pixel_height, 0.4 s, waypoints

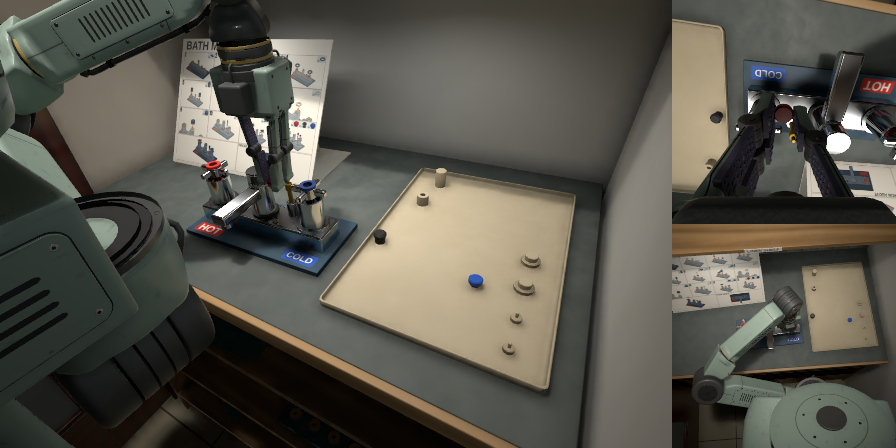R -114 246 471, 0 100 0, -92 0 39, 18. Base. Camera 403, -5 59 81, 100 9 0

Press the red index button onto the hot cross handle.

R216139175501500501493
